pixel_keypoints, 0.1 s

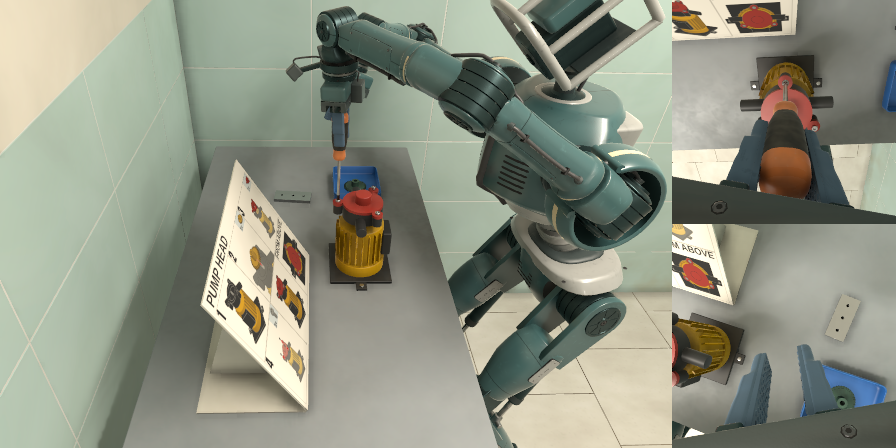R -5 -250 1230, -38 86 35, -53 -51 68, 24. L 11 -174 1032, 4 81 59, 24 -58 78, 29. Base. Camera 808, 3 -80 -59

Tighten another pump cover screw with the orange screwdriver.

R516267500 L503282507507369490500374516
